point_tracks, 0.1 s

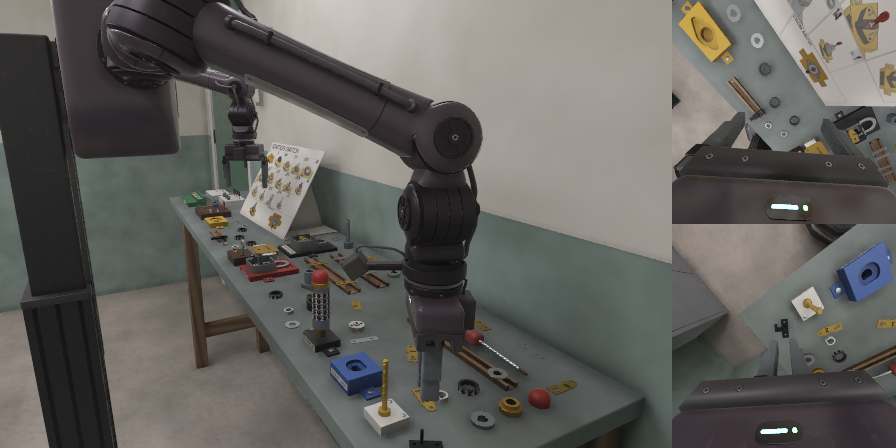R 108 187 541, 1 97 26, 4 -26 97, 16. L -276 -125 1420, 1 97 26, 97 5 -23, 110. Base. Camera 411, -1 -97 -26
0: (431.8, 287.3, 0.510)
1: (429.4, 391.6, 0.524)
2: (424.9, 373.6, 0.558)
10: (243.0, 143.3, 1.389)
11: (265.3, 183.2, 1.405)
12: (226.2, 182.1, 1.434)
base: (0.000, 0.000, 0.000)

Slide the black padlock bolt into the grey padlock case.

0: (430.5, 307.2, 0.517)
1: (428.6, 409.8, 0.530)
2: (424.2, 391.0, 0.565)
10: (243.0, 143.3, 1.389)
11: (265.2, 183.2, 1.405)
12: (226.1, 182.1, 1.434)
